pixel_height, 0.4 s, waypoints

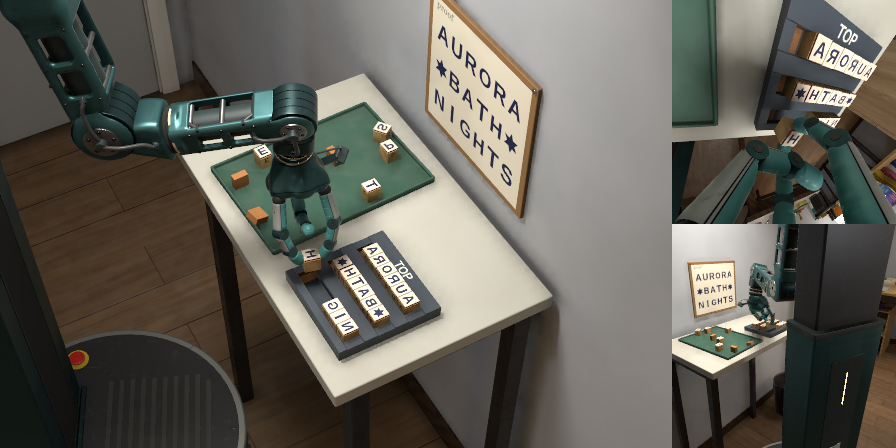R -72 1285 1104, 12 89 -45, 23 -46 -86, 32, tips 0 30 107, 19 11 157, -19 11 157. Base. Camera 1357, -2 74 67, 100 2 0

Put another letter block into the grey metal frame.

R319275063499474500485t500500500i487492495m513492495 B500500500
